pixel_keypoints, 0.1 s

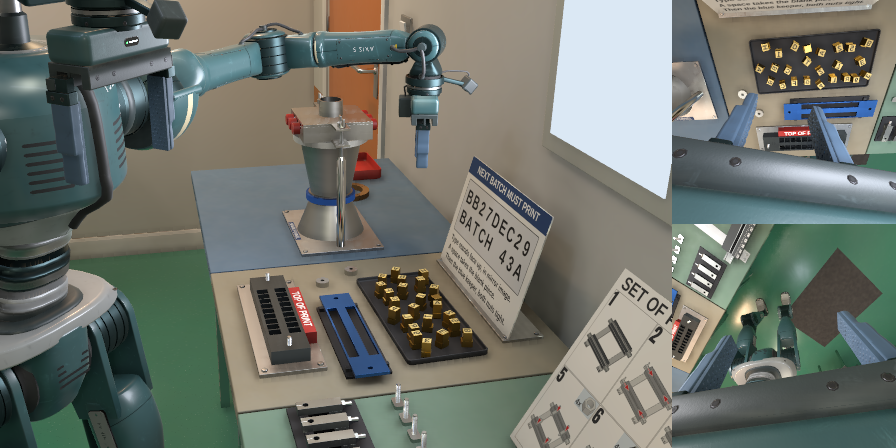R -203 -67 768, 0 93 38, -46 33 -82, 110. L 159 -127 1513, -1 93 38, -5 38 -92, 56. Base. Camera 749, 0 -93 -38

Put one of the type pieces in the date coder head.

R274201500 L582341515579439525580428504 B500500500
